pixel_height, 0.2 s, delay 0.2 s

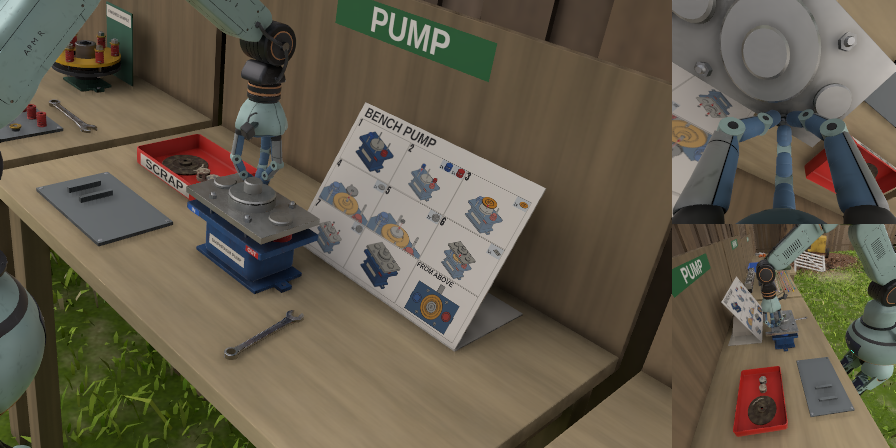R -73 616 1286, 1 100 -8, -75 6 66, 8, tips 0 -13 147, 10 7 146, -10 6 146. Base. Camera 758, 6 48 88, 99 -12 0

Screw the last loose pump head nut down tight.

R256177140500605492492t500505498i496496498m503497498 B500500500
